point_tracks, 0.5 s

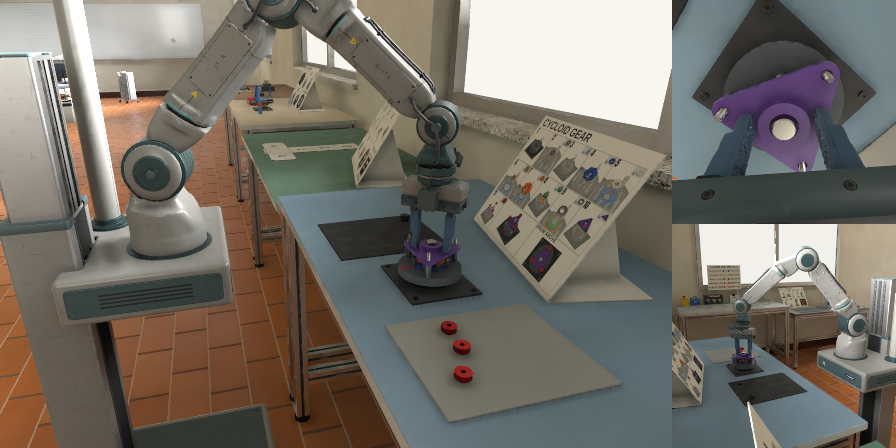R 180 35 909, 1 93 36, 87 17 -47, 50. Base. Camera 441, -1 -93 -36
0: (434.3, 180.2, 0.865)
1: (412.7, 238.0, 0.925)
2: (448.5, 245.1, 0.892)
base: (0.000, 0.000, 0.000)

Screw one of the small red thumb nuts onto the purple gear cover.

0: (442.4, 179.2, 0.797)
1: (418.3, 242.1, 0.855)
2: (458.0, 249.1, 0.825)
